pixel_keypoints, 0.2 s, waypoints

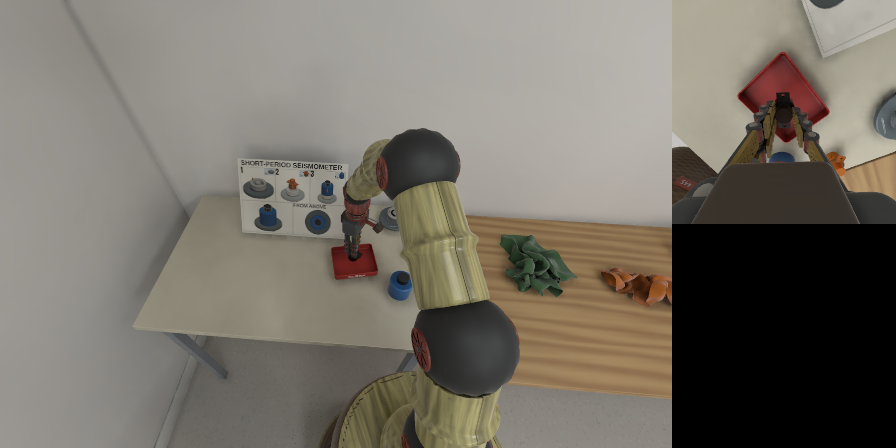R 63 85 1032, 0 65 76, 51 -66 55, 26. Base. Camera 943, 0 -65 -76

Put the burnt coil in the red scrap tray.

R518502500514539503519529497
